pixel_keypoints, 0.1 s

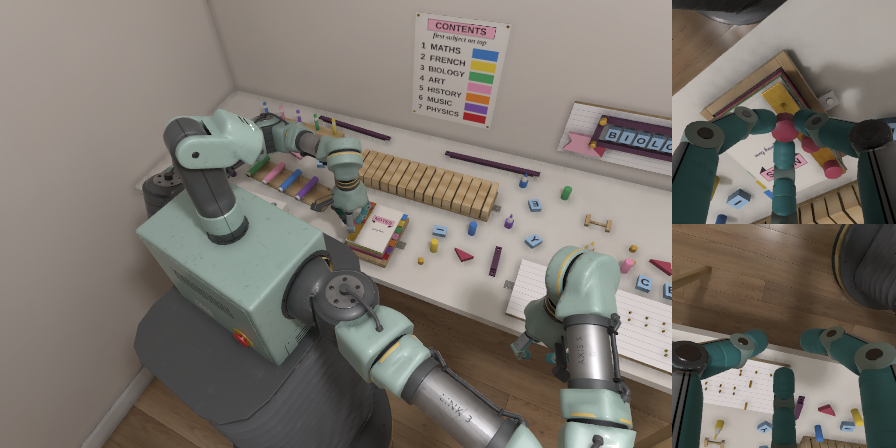R 364 224 784, 10 63 77, -73 -48 49, 30, tips 0 -23 146, 20 12 147, -20 11 146. L 43 -4 1156, 10 63 77, -84 -36 41, 16, tips 0 17 146, 13 -8 146, -14 -8 146. Base. Camera 996, -10 -63 -77

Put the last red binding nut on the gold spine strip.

R719638500t500500500i500500500m500500500 L511453505512497502519501507t500487493i485509491m515510491 B500500500
